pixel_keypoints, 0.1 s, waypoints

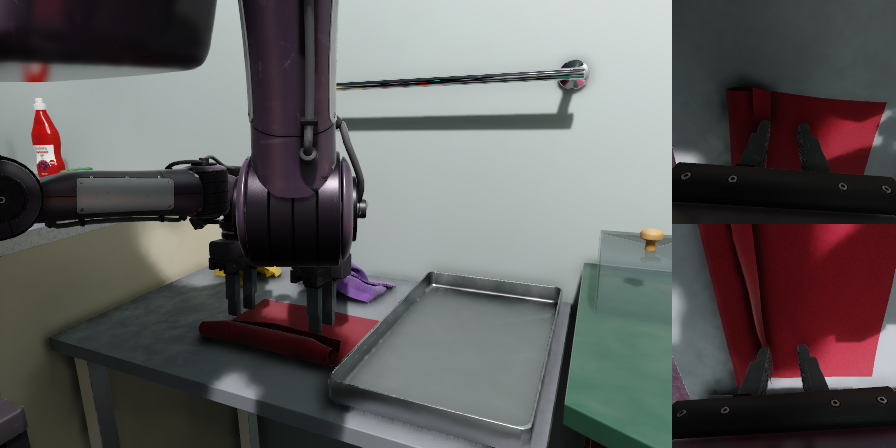R -23 155 798, 0 99 16, 47 -14 87, 30. L -164 142 872, -1 99 16, 47 -14 87, 30. Base. Camera 1104, -4 -97 -25

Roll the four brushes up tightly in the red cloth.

R488528509480643509495629509 L407514508418609508399619508 B499500500
